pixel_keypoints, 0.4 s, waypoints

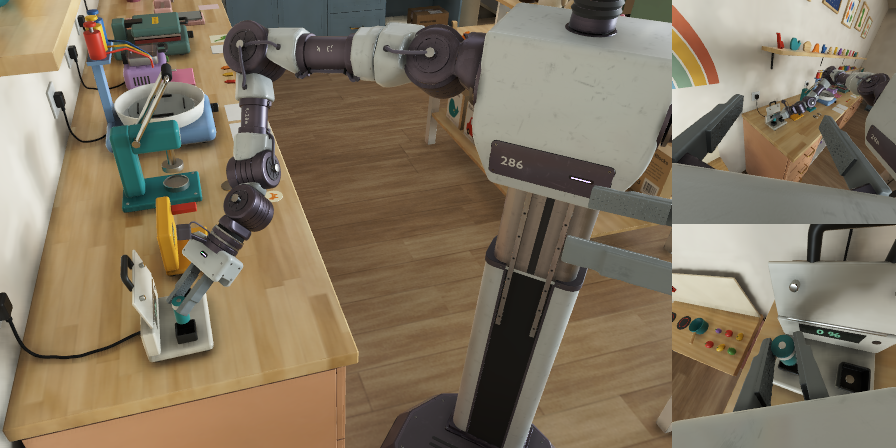R -291 155 1005, -58 81 -8, -69 -44 58, 24. L 236 -1 512, -84 -26 47, 54 -42 73, 104. Camera 1733, 0 -80 -61

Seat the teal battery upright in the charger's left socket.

R380551505343636512337627498 L885555500767459500740544500
